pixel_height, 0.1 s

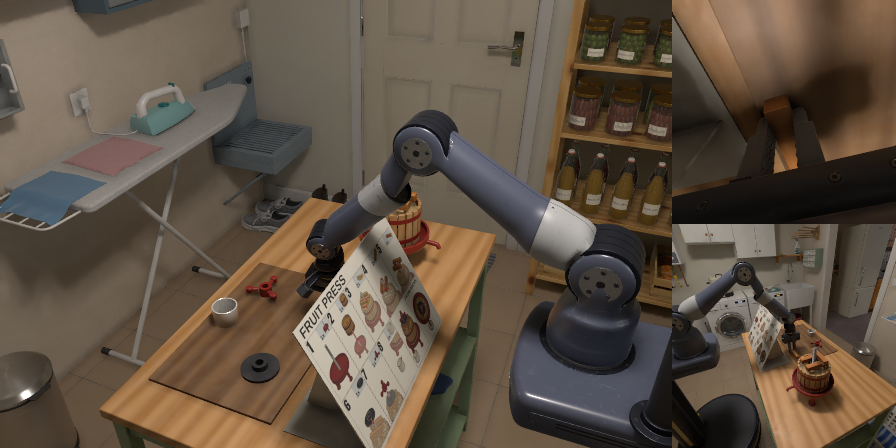R -29 918 1109, 7 98 16, -91 -1 41, 19. Base. Camera 942, -2 52 85, 100 3 0

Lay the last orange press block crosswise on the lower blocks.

R335306030500500500481 B500500500
